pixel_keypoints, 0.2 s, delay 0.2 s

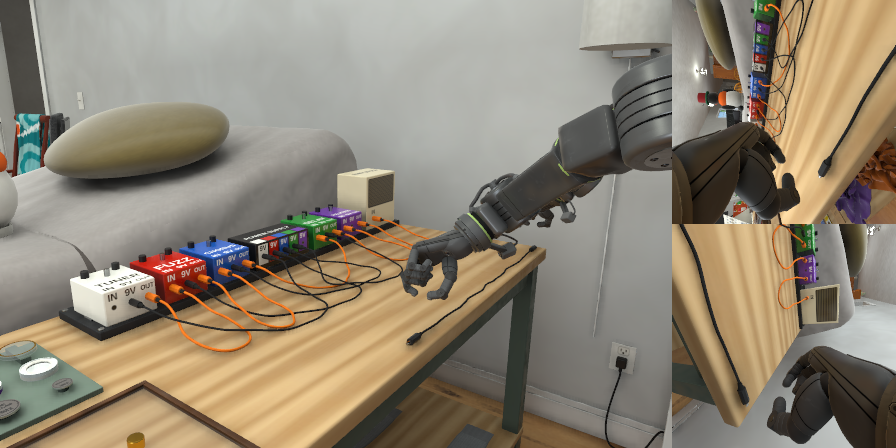R 482 4 1214, 34 61 72, -85 -13 52, 7, tips 15 25 90, 15 53 92, 5 37 62, -8 34 56, -18 32 50. L 132 116 778, -36 88 -31, 82 14 -56, 7, tips 14 -25 90, 15 -53 92, 5 -36 62, -8 -34 55, -18 -33 50. Base. Camera 1135, -1 -97 -25

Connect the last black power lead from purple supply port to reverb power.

R687485518698532514686529515t500500500i500500499m500500500r500500500l501500500 L605555516589658517571650522t500500500i500500500m500500500r500500500l500500500
